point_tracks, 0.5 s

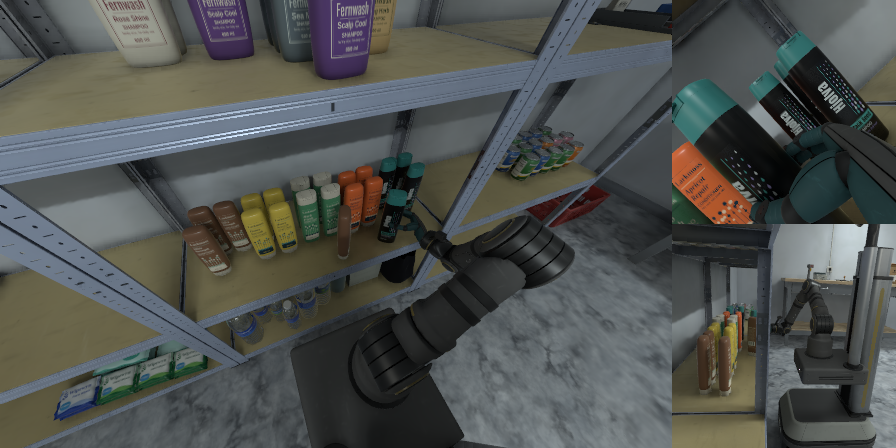R 181 -18 725, -97 -17 15, 23 -73 65, 40, tips 15 11 105, 19 63 106, 5 63 106. Base. Camera 640, 0 -66 -75
0: (429.5, 223.8, 0.707)
1: (390.4, 224.1, 0.706)
2: (391.6, 211.1, 0.745)
3: (0.015, 0.011, 0.105)
4: (0.019, 0.063, 0.106)
5: (0.005, 0.063, 0.106)
base: (0.000, 0.000, 0.000)

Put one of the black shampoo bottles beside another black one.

0: (444.8, 225.2, 0.700)
1: (405.3, 229.0, 0.690)
2: (405.9, 209.3, 0.745)
3: (0.013, -0.001, 0.105)
4: (0.018, 0.079, 0.106)
5: (0.004, 0.079, 0.106)
